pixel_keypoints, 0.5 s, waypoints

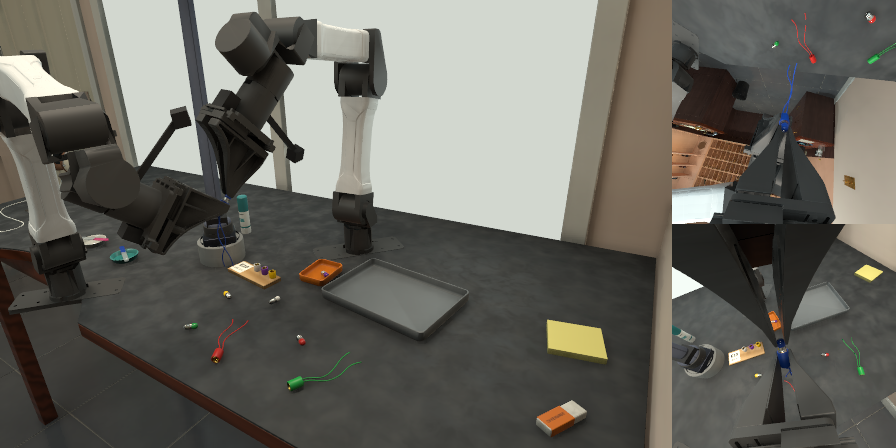R -175 -28 678, 68 35 65, 60 24 -76, 13. L -159 -53 683, -49 86 -13, 69 30 -66, 9. Camera 444, -5 -92 -38

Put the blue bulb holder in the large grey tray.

R309420500381468495387473506 L437352506392443502398451507
